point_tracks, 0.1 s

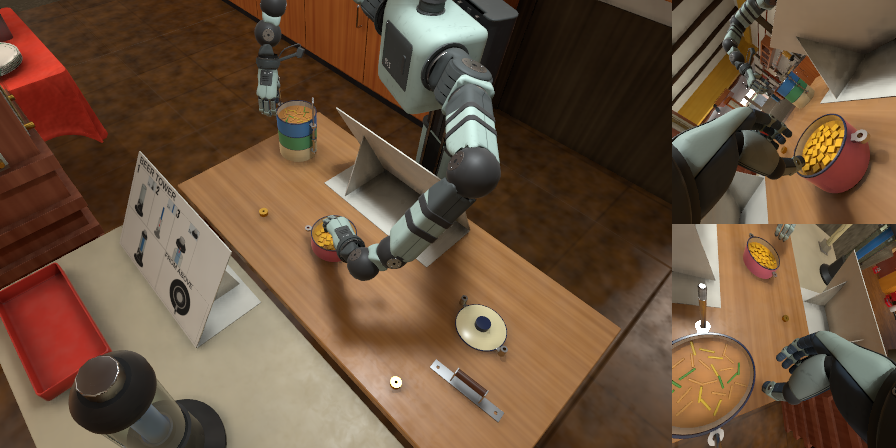R -178 -343 1274, 3 41 91, -16 90 -40, 32, tips 12 16 104, 18 61 105, 3 60 105, -10 60 102. L 4 29 1102, -20 22 95, 31 94 -15, 30, tips 13 -18 104, 18 -61 105, 3 -61 105, -11 -61 102. Base. Camera 979, 2 -63 -77
0: (267.1, 76.3, 1.165)
1: (275.9, 98.6, 1.285)
2: (272.1, 112.7, 1.264)
3: (0.012, 0.016, 0.104)
4: (0.018, 0.061, 0.105)
5: (0.003, 0.060, 0.105)
6: (-0.010, 0.060, 0.102)
10: (347.6, 224.0, 0.987)
11: (339.8, 243.8, 1.098)
12: (333.6, 225.2, 1.106)
13: (0.013, -0.018, 0.104)
14: (0.018, -0.061, 0.105)
15: (0.003, -0.061, 0.105)
16: (-0.011, -0.061, 0.102)
base: (0.000, 0.000, 0.000)

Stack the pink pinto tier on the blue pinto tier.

0: (251.9, 60.2, 1.161)
1: (261.8, 87.6, 1.278)
2: (257.2, 100.0, 1.254)
3: (0.012, 0.018, 0.104)
4: (0.018, 0.061, 0.106)
6: (-0.010, 0.061, 0.102)
10: (353.8, 232.9, 0.995)
11: (345.8, 248.6, 1.109)
12: (341.1, 229.4, 1.114)
16: (-0.010, -0.061, 0.102)
